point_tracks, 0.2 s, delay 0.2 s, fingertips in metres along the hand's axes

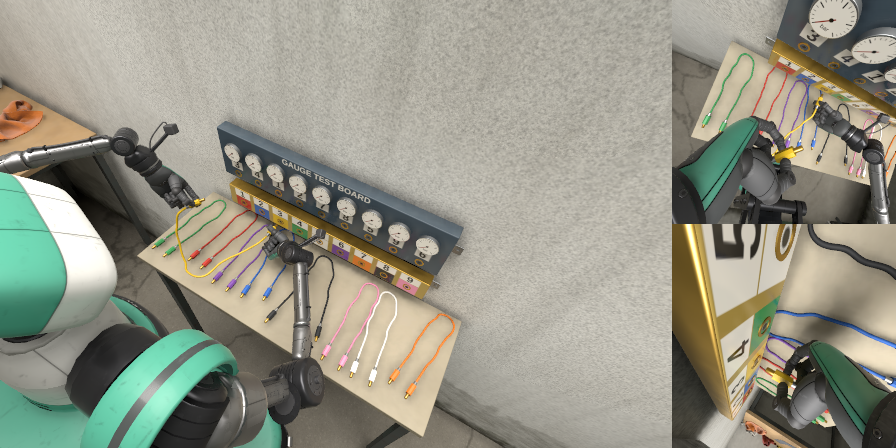R -222 18 1094, -67 -62 41, -2 56 83, 2, tips 19 36 106, 19 60 107, 6 45 62, -10 44 55, -22 42 50. L -376 -41 899, 59 81 2, 8 -4 -100, 2, tips 19 -36 106, 21 -60 107, 6 -46 63, -10 -43 55, -22 -42 50. Base. Camera 967, 8 -63 -77
0: (289.3, 253.1, 1.046)
1: (266.1, 226.8, 1.085)
2: (267.1, 230.5, 1.103)
3 thumb: (0.019, 0.036, 0.106)
4 index: (0.019, 0.060, 0.107)
5 middle: (0.006, 0.045, 0.062)
6 ring: (-0.010, 0.044, 0.055)
7 little: (-0.022, 0.042, 0.050)
10: (167.1, 171.2, 0.897)
11: (192.6, 207.5, 0.888)
12: (195.4, 208.1, 0.910)
13 thumb: (0.019, -0.036, 0.106)
14 index: (0.021, -0.060, 0.107)
15 middle: (0.006, -0.046, 0.063)
16 ring: (-0.010, -0.043, 0.055)
17 little: (-0.022, -0.042, 0.050)
base: (0.000, 0.000, 0.000)

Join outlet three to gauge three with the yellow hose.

0: (292.8, 249.2, 1.054)
1: (269.1, 224.1, 1.095)
2: (269.8, 227.7, 1.111)
3 thumb: (0.021, 0.050, 0.099)
4 index: (0.021, 0.045, 0.098)
7 little: (-0.022, 0.043, 0.049)
10: (167.1, 171.2, 0.897)
11: (192.7, 207.5, 0.889)
12: (195.2, 208.1, 0.909)
13 thumb: (0.022, -0.050, 0.098)
14 index: (0.021, -0.044, 0.097)
15 middle: (0.006, -0.045, 0.063)
